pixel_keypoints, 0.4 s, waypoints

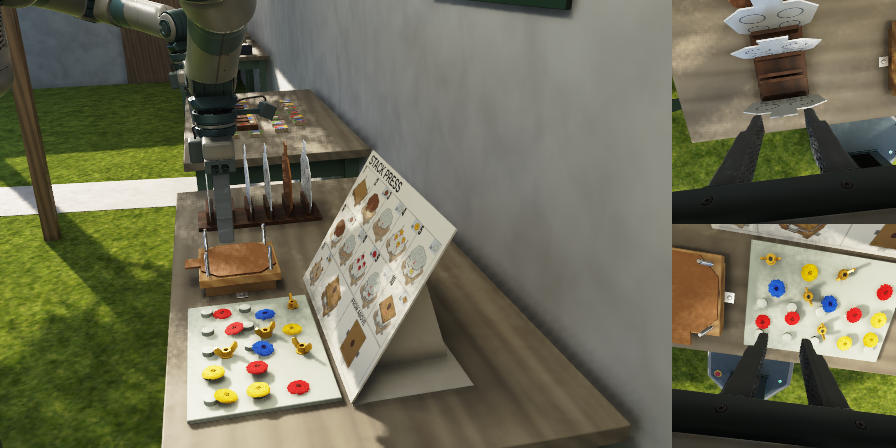R -185 9 1064, 2 93 37, 21 36 -91, 40. L -326 -213 1537, 11 91 39, 21 36 -91, 52. Base. Camera 596, -2 -93 -37

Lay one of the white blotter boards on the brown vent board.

R383404500 L382320518373397511372386511 B500500500
